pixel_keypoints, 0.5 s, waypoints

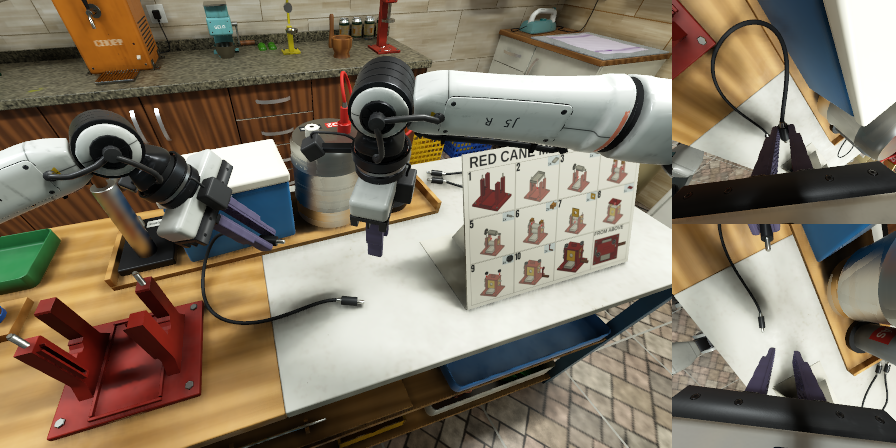R 73 26 501, 10 59 80, 31 -78 54, 33. L -126 25 514, 47 44 76, 11 -89 44, 17. Base. Head -5 44. Camera 526, 0 -72 -70

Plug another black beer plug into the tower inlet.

R488535672510614599513579610 L305444414378492429374508443 B500500500 E501500
